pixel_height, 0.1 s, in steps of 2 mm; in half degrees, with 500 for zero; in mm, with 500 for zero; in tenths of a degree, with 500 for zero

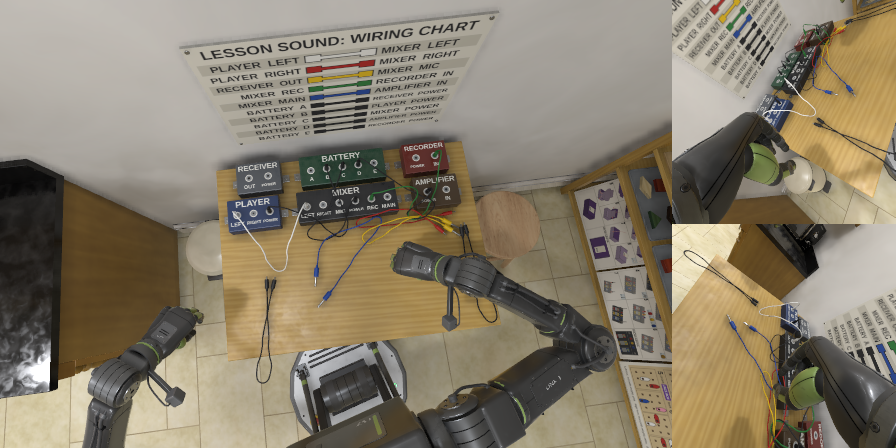R 167 916 94, 2 99 17, -97 -2 24, 5, tips 15 32 124, 16 61 125, 7 44 74, -10 40 66, -22 39 60. L -330 891 -51, -1 100 -1, -46 -1 -89, 6, tips 15 -32 124, 15 -62 125, 7 -44 74, -10 -41 66, -21 -39 60. Base. Camera 1965, 0 98 21, 100 0 0

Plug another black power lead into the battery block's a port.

R390266519508497500501t501499500i500500500r500500500l500500500 L194326537500500500501t500500500i500500500m500500500r500500500l500500500 B500500500
